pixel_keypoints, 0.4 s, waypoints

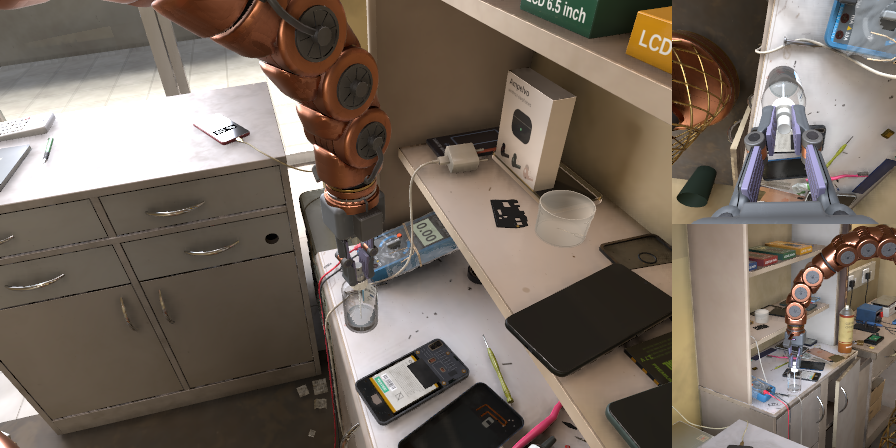R 32 66 664, 9 78 62, 87 -36 33, 15. Camera 1266, -8 -79 -61

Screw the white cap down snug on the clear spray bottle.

R515466502512573503530560501
